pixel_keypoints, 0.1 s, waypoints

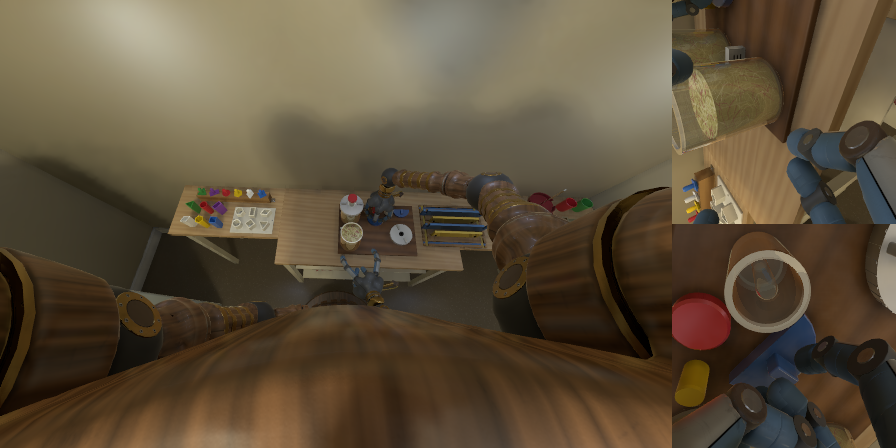R 209 -31 1184, -9 60 80, -35 73 -59, 0, tips 0 32 119, 25 0 179, 0 -3 160, -25 0 179. L 111 202 1028, -17 -43 89, 79 47 38, 97, tips 0 17 179, 100 0 179, 0 -100 179, -17 0 179. Camera 1130, 0 -40 -92

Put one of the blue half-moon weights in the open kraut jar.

R544468504539488504538492504t500502503i500500500m500486489r500500500 L531590501t500500500i501500500m500499500r500500500
